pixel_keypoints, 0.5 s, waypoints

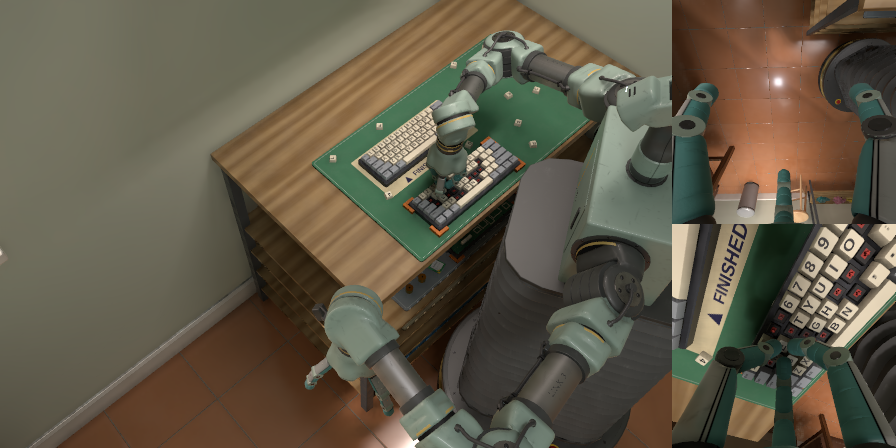R 259 -94 1633, 4 54 84, 66 62 -43, 11, tips 0 -12 146, 11 6 147, -14 8 147. L 36 264 1186, 4 54 84, 34 -80 50, 142, tips 0 82 147, 71 -41 147, -71 -41 147. Base. Camera 1386, -4 -54 -84

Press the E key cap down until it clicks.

R609402510602444508607451511t500507500i494497500m506496500 L518683500533662500504787500 B500500500
